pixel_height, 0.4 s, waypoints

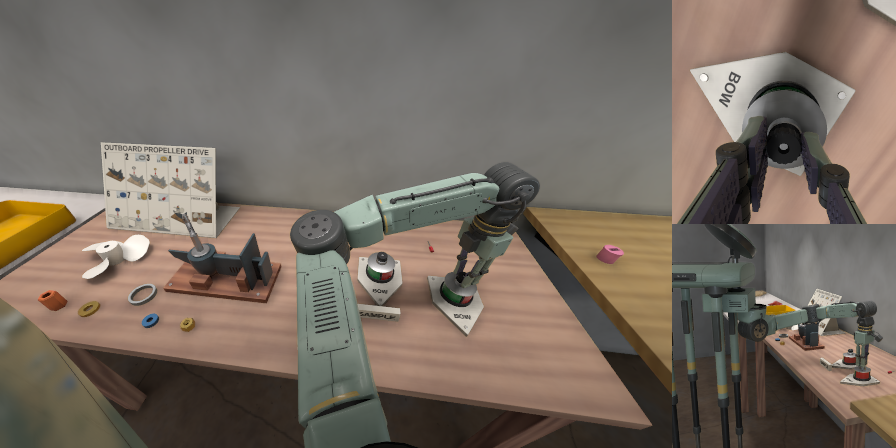R 320 468 400, 0 100 0, -34 0 94, 26. Base. Camera 561, 0 61 79, 100 0 0

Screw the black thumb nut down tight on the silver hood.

R464273094500501500510 B500500500
